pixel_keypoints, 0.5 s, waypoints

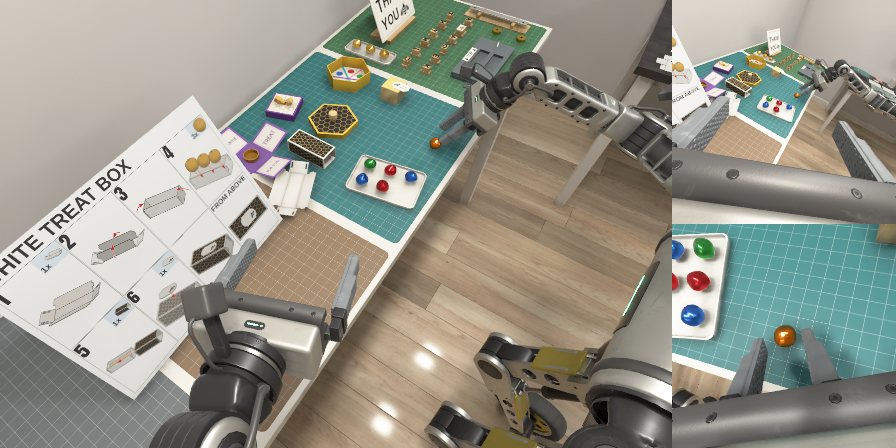R 253 -211 953, -57 39 72, 15 -82 56, 38. L -41 39 453, 27 -63 73, 96 13 -24, 110. Base. Camera 721, -2 -56 -83

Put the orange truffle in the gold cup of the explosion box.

R640329525599386523599361522 L417692499
